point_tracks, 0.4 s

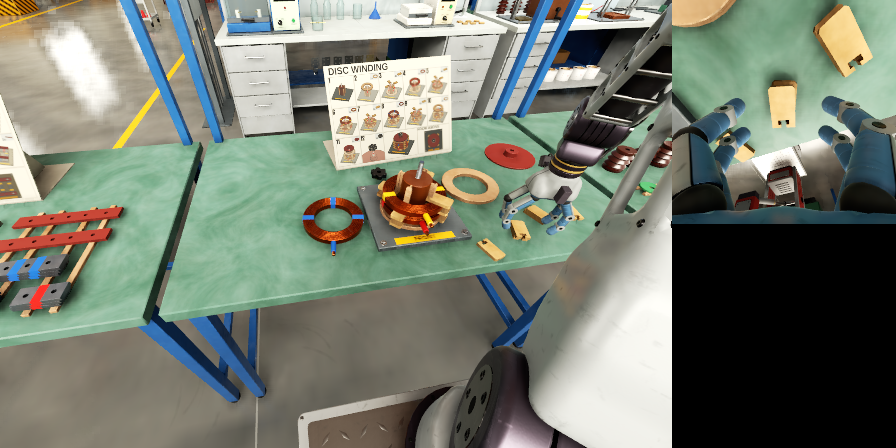R 466 -6 671, 0 69 72, 98 14 -13, 81, tips 19 -49 146, 18 48 146, -18 49 146, -18 -49 147. Base. Camera 1374, 0 -69 -72
0: (554.5, 180.9, 0.585)
1: (504.3, 217.7, 0.678)
2: (548.7, 223.3, 0.664)
3: (0.019, -0.049, 0.146)
4: (0.018, 0.048, 0.146)
5: (-0.018, 0.049, 0.146)
6: (-0.018, -0.049, 0.147)
base: (0.000, 0.000, 0.000)

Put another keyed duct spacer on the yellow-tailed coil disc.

0: (545.8, 189.5, 0.607)
1: (504.2, 225.1, 0.697)
2: (535.0, 228.5, 0.689)
3: (0.019, -0.035, 0.147)
4: (0.018, 0.032, 0.146)
5: (-0.018, 0.032, 0.146)
6: (-0.018, -0.032, 0.146)
